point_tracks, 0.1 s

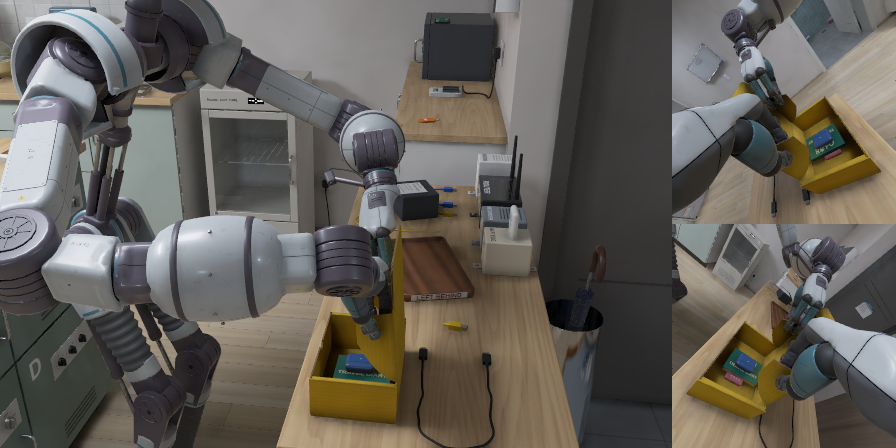R 64 167 1159, 23 82 53, 21 -57 79, 1, tips 22 45 152, 29 67 153, 6 68 153. L 90 99 1314, 18 96 22, 6 -24 97, 0, tips 22 -46 152, 29 -66 153, 6 -67 152. Base. Camera 820, 0 -91 -42
0: (358.1, 266.9, 1.096)
1: (372.6, 328.0, 1.151)
2: (374.7, 319.1, 1.168)
3: (0.022, 0.045, 0.152)
4: (0.029, 0.067, 0.153)
5: (0.006, 0.068, 0.153)
10: (371.8, 214.3, 1.287)
11: (382.7, 273.9, 1.324)
12: (382.7, 277.2, 1.304)
13: (0.022, -0.046, 0.152)
14: (0.029, -0.066, 0.153)
15: (0.006, -0.067, 0.152)
base: (0.000, 0.000, 0.000)

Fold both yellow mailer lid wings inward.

0: (357.8, 266.5, 1.098)
1: (372.4, 326.5, 1.155)
2: (374.2, 318.2, 1.170)
3: (0.023, 0.054, 0.150)
4: (0.029, 0.063, 0.152)
5: (0.006, 0.067, 0.153)
10: (370.8, 214.8, 1.286)
11: (381.6, 274.9, 1.320)
12: (381.5, 278.0, 1.301)
13: (0.023, -0.054, 0.150)
14: (0.029, -0.062, 0.152)
15: (0.006, -0.067, 0.153)
